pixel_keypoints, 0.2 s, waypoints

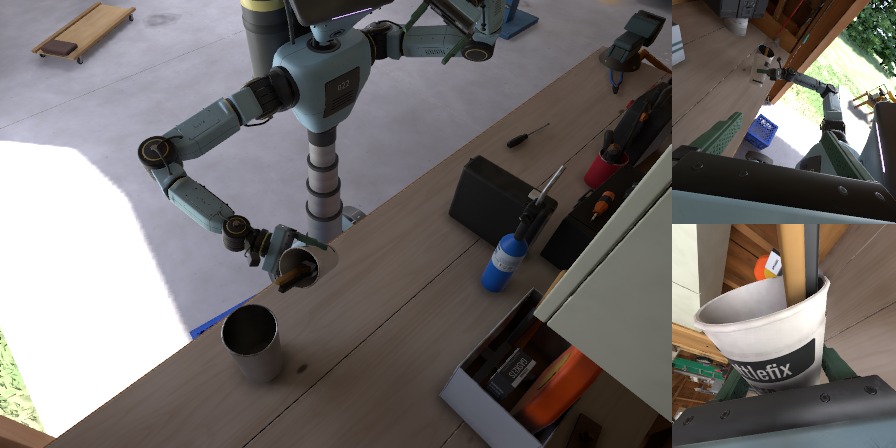R -47 95 1029, 94 35 -3, -33 92 19, 78. L 216 -430 1011, -67 74 11, -73 -68 9, 110. Camera 1066, 0 -61 -79

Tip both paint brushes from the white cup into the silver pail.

R425534485476531477467581490 L625169500
